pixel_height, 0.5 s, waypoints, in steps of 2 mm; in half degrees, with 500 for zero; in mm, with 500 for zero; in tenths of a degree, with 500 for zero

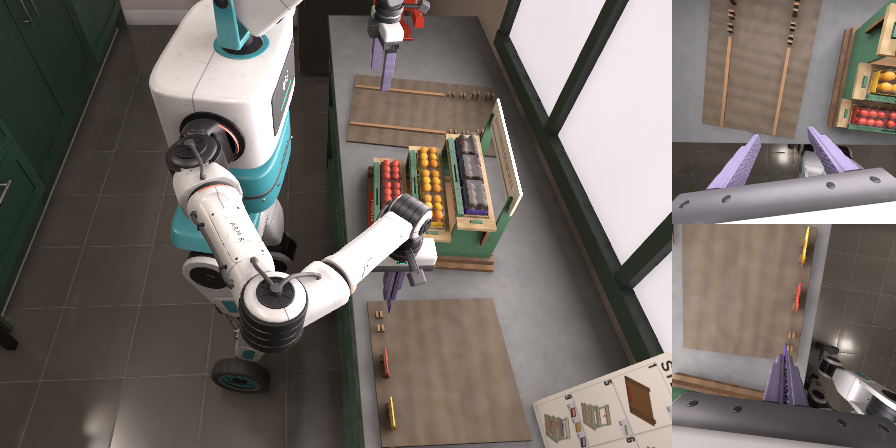R 147 891 510, 0 100 0, -100 0 -4, 3. L 149 787 1121, 0 100 1, 21 0 -98, 86. Base. Camera 1816, 3 79 61, 100 -4 0

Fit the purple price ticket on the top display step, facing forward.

R427211515500505493502 L379074515 B500500500
